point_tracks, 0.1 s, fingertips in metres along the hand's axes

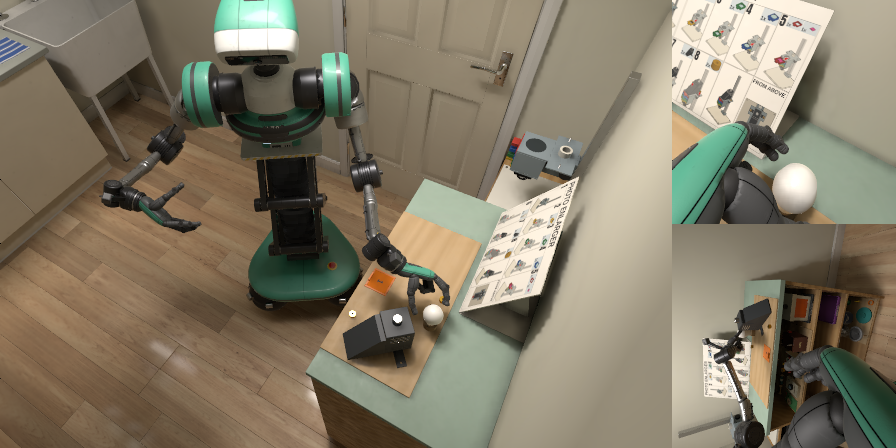R -427 -53 1252, 94 -33 0, 33 94 11, 96, tips 15 -12 123, 21 106 124, 4 106 125, -13 107 122, -28 104 102. L 260 225 1200, 25 97 8, -96 26 -13, 76, tips 16 -1 124, 24 -92 125, 6 -92 125, -10 -41 66, -21 -39 60. Base. Camera 2064, -4 -59 -81
0: (147.6, 218.5, 1.253)
1: (179.4, 185.6, 1.246)
2: (194.2, 223.5, 1.258)
3 thumb: (0.015, -0.012, 0.123)
4 index: (0.021, 0.106, 0.124)
5 middle: (0.004, 0.106, 0.125)
6 ring: (-0.013, 0.107, 0.122)
7 little: (-0.028, 0.104, 0.102)
10: (419.0, 262.9, 1.191)
11: (412.8, 309.5, 1.194)
12: (445.2, 299.7, 1.207)
13 thumb: (0.016, -0.001, 0.124)
14 index: (0.024, -0.092, 0.125)
15 middle: (0.006, -0.092, 0.125)
16 ring: (-0.010, -0.041, 0.066)
17 little: (-0.021, -0.039, 0.060)
base: (0.000, 0.000, 0.000)

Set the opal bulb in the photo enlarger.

0: (147.6, 218.5, 1.253)
1: (179.3, 185.5, 1.246)
2: (194.2, 223.4, 1.258)
10: (419.6, 268.2, 1.196)
11: (413.6, 314.5, 1.199)
12: (445.6, 304.8, 1.212)
13 thumb: (0.015, -0.001, 0.124)
16 ring: (-0.010, -0.041, 0.065)
17 little: (-0.022, -0.039, 0.059)
